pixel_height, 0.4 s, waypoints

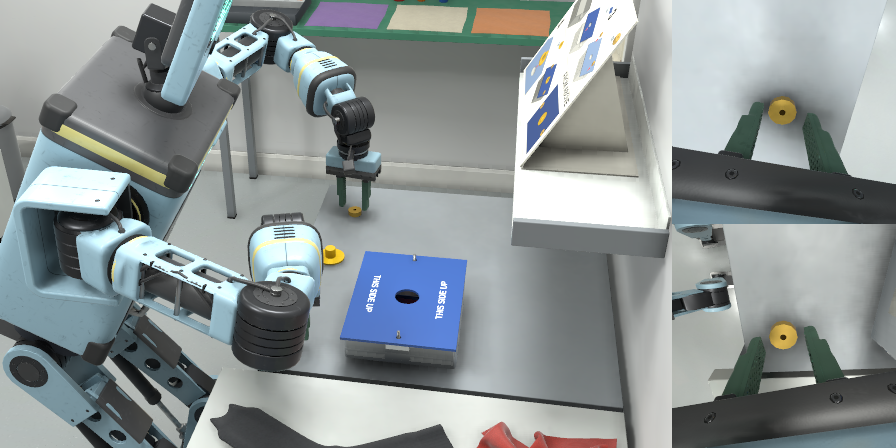R -106 1007 1236, 0 100 0, 100 0 0, 42. L 15 1007 1681, 0 100 0, -94 0 35, 42. Base. Camera 1041, -1 53 85, 100 2 0

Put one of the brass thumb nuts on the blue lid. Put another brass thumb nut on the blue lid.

R290339017 L353208017 B500500500
